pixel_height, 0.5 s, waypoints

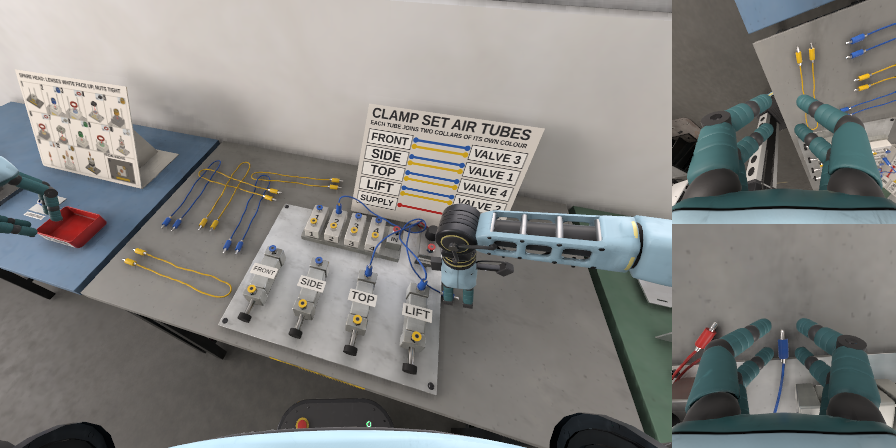R 284 570 247, 32 94 -12, -33 0 -94, 25, tips 19 -21 131, 19 21 131, -19 21 131, -19 -20 131. L -552 375 304, 12 99 -8, 55 0 83, 25, tips 19 20 131, 19 -20 131, -19 -20 131, -19 20 131. Base. Head -1 52. Camera 609, 0 79 62, 100 0 0

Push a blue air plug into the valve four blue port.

R456294021500500500501t500500500i500500500m500500500r500500500 Lt500500500i500500501m500500501r500500501 B500500500
